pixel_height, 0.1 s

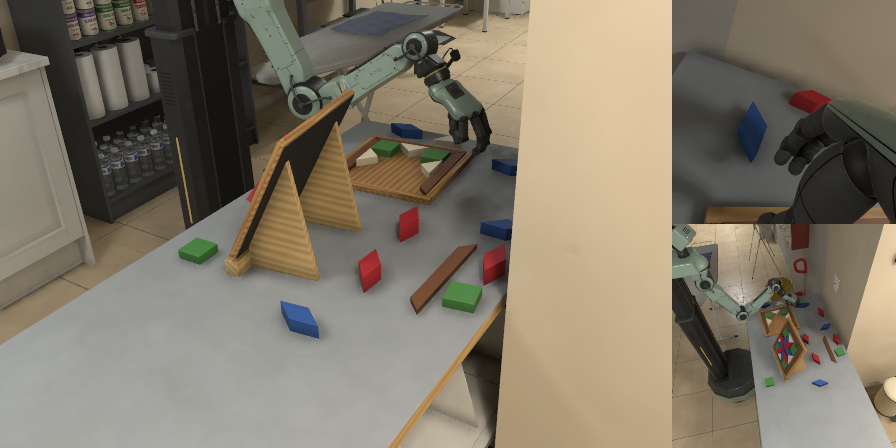R 287 686 1598, 11 99 9, 56 2 -83, 54, tips 19 21 149, 30 93 150, 8 93 150, -13 48 78. Base. Camera 755, -3 49 87, 100 5 0

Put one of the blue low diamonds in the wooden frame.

R483143069496526505498t500500500i500500500m500499500r500500502 B500500500
